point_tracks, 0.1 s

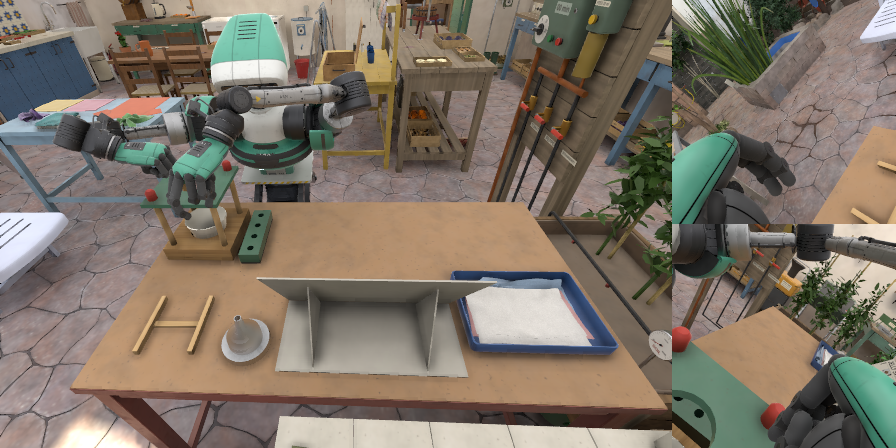R -415 -118 820, 32 64 70, 93 -34 -11, 0, tips 21 44 80, 17 48 125, 6 44 75, -10 40 66, -22 38 59. L -282 -35 640, -8 87 48, 51 -38 77, 43, tips 15 -18 124, 24 -76 126, 6 -76 126, -10 -40 66, -22 -40 59. Base. Camera 696, -3 -77 -63
0: (140.5, 139.3, 0.737)
1: (171.6, 178.9, 0.821)
2: (178.4, 176.1, 0.819)
3: (0.021, 0.044, 0.080)
4: (0.017, 0.048, 0.125)
5: (0.006, 0.044, 0.075)
6: (-0.010, 0.040, 0.066)
7: (-0.022, 0.038, 0.059)
10: (187.2, 146.9, 0.582)
11: (208.3, 200.5, 0.664)
12: (181.9, 210.9, 0.616)
13: (0.015, -0.018, 0.124)
14: (0.024, -0.076, 0.126)
15: (0.006, -0.076, 0.126)
16: (-0.010, -0.040, 0.066)
17: (-0.022, -0.040, 0.059)
base: (0.000, 0.000, 0.000)

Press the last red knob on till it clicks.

0: (126.4, 140.1, 0.739)
1: (158.8, 179.5, 0.824)
2: (165.5, 176.7, 0.822)
3: (0.022, 0.044, 0.081)
6: (-0.010, 0.040, 0.067)
10: (187.4, 147.3, 0.582)
11: (208.4, 200.8, 0.664)
12: (182.2, 211.2, 0.616)
13: (0.015, -0.019, 0.124)
